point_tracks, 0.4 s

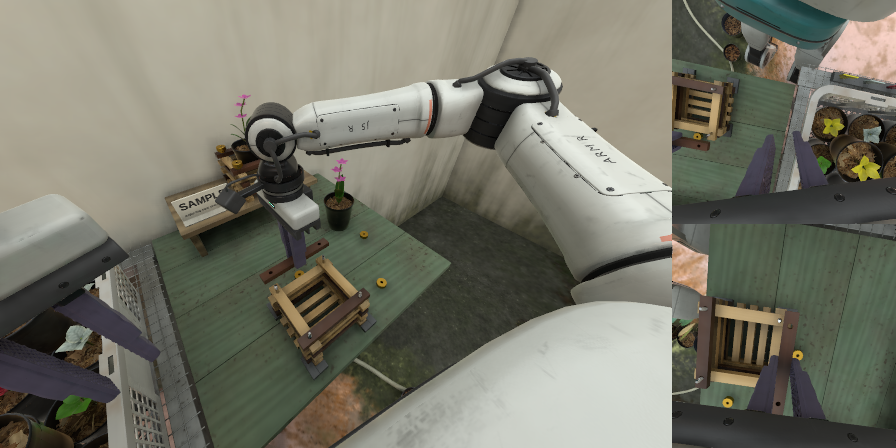R -84 69 470, 0 73 68, -64 -52 56, 19. L -212 143 224, 1 73 68, -50 59 -63, 28. Base. Camera 1304, 0 -73 -68
0: (287.0, 212.4, 0.389)
1: (300.3, 261.8, 0.459)
2: (290.2, 250.6, 0.481)
10: (-1.0, 309.6, 0.142)
11: (94.4, 391.4, 0.208)
12: (147.5, 343.5, 0.239)
base: (0.000, 0.000, 0.000)

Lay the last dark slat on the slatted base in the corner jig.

0: (290.5, 221.2, 0.383)
1: (300.7, 267.0, 0.459)
2: (295.5, 260.9, 0.470)
10: (-1.0, 309.7, 0.142)
11: (94.4, 391.4, 0.208)
12: (147.6, 343.5, 0.239)
